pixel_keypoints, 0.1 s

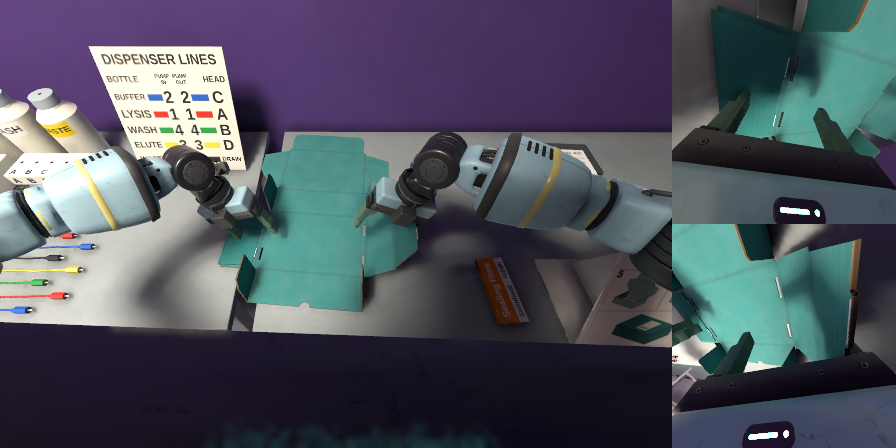R 94 7 611, -34 52 79, 94 26 24, 90. L -188 16 661, 35 56 75, 93 -14 -34, 89. Base. Head 2 56. Camera 590, 0 -56 -83

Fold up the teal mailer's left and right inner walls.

R568466538518502532559521531 L386463507441505502400515507 B500500500
